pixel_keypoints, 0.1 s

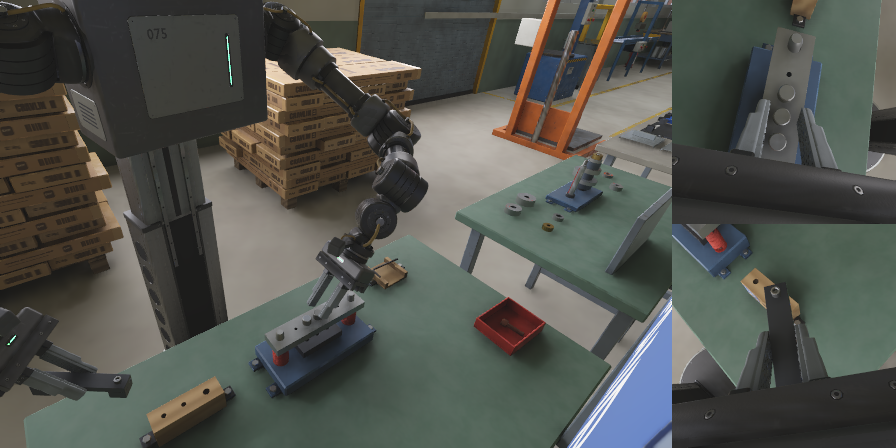R -376 232 546, 66 60 45, 6 56 -83, 24. L -33 164 738, -53 84 11, -62 -47 63, 30. Base. Camera 670, 6 -83 -55

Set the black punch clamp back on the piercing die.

R184669521272710506266728543 L519523521484590522499610522 B500500500
